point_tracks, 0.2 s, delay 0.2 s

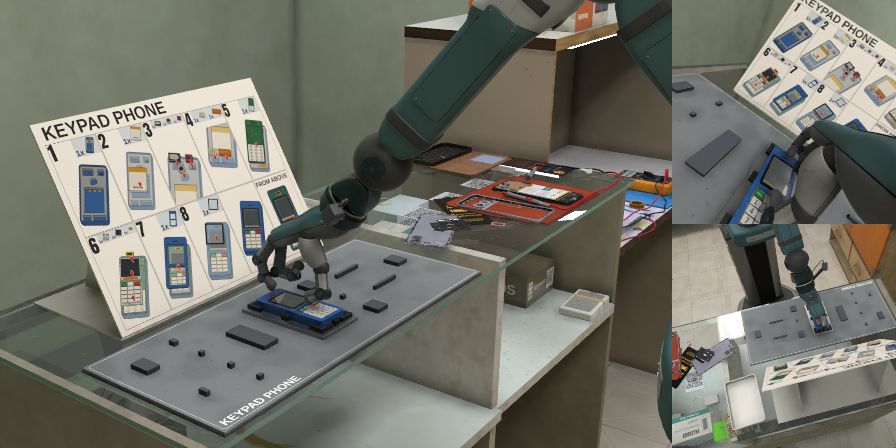R -64 100 1233, -12 97 20, -80 -21 57, 33, tips 15 13 108, 16 79 108, 6 44 74. Camera 534, -1 -94 -33
0: (297.3, 210.4, 1.209)
1: (303.0, 301.8, 1.218)
2: (272.9, 291.7, 1.248)
3: (0.015, 0.013, 0.108)
4: (0.016, 0.079, 0.108)
5: (0.006, 0.044, 0.074)

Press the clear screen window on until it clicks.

0: (296.5, 198.0, 1.205)
1: (302.6, 289.5, 1.214)
2: (273.4, 280.3, 1.244)
3: (0.016, 0.015, 0.108)
4: (0.016, 0.078, 0.108)
5: (0.006, 0.043, 0.074)
